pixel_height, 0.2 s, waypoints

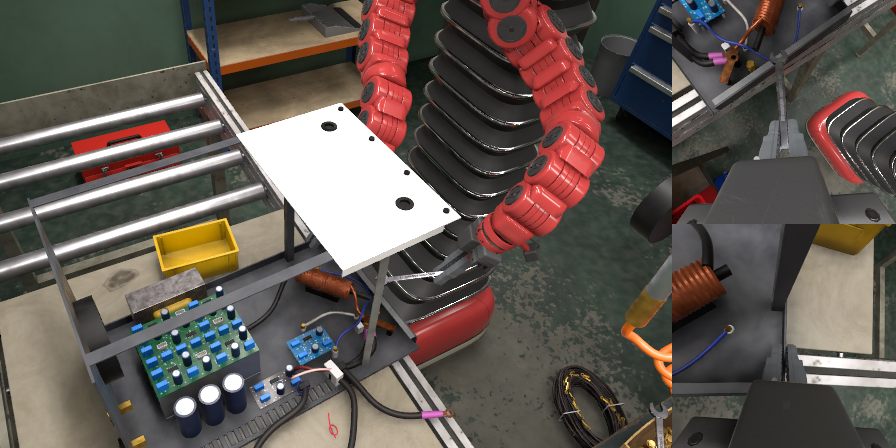R 5 877 797, -42 90 -13, -48 -10 87, 5. L 247 816 666, -45 89 10, 2 -11 99, 9. Camera 916, 4 72 69, 100 -6 0

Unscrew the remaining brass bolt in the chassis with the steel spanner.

R312239041501503501495 L439274101500500500491
